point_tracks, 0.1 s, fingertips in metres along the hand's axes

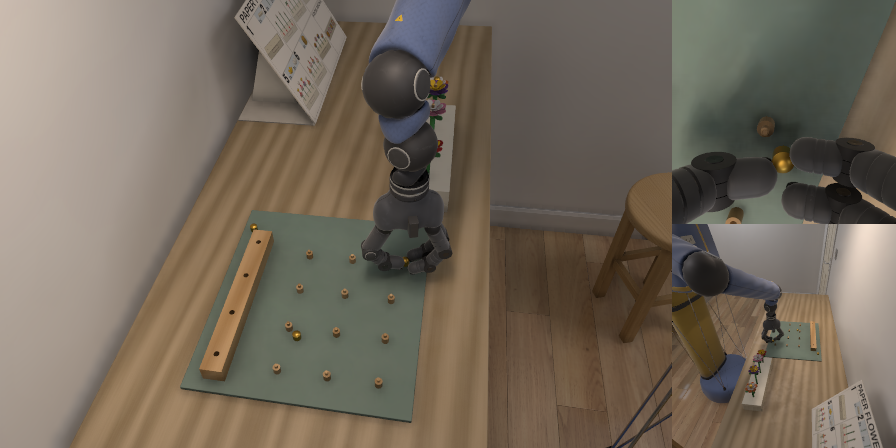R 123 72 1021, 6 70 71, 99 -11 1, 5, tips 0 -16 158, 15 13 160, -15 10 159. Base. Camera 817, -6 -70 -71
0: (407.2, 215.3, 0.937)
1: (398.6, 265.1, 1.021)
2: (412.7, 263.6, 1.022)
3 thumb: (0.000, -0.016, 0.158)
4 index: (0.015, 0.013, 0.160)
5 middle: (-0.015, 0.010, 0.159)
base: (0.000, 0.000, 0.000)

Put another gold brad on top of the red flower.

0: (409.0, 200.3, 0.941)
1: (401.1, 251.1, 1.025)
2: (413.4, 249.8, 1.026)
3 thumb: (0.000, -0.014, 0.157)
4 index: (0.015, 0.010, 0.159)
5 middle: (-0.015, 0.010, 0.160)
